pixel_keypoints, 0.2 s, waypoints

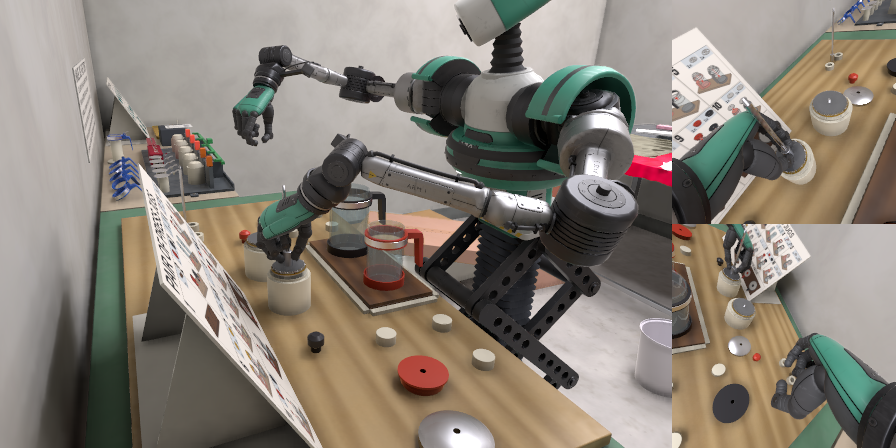R -180 -183 1143, -1 93 36, -45 32 -83, 11, tips 17 28 106, 17 66 108, 7 43 74, -10 40 66, -22 39 60. L -81 50 830, 3 78 62, 99 5 -12, 7, tips 15 -36 123, 23 -58 125, 6 -59 125, -10 -43 56, -22 -42 51. Base. Camera 466, 1 -93 -36

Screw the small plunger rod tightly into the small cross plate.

R420304500426381498420384503i500501500m500500500r500500500l500500500 L455456503458540507446542496t502484494i498509497m499508496r500500500l500500500 B500500500
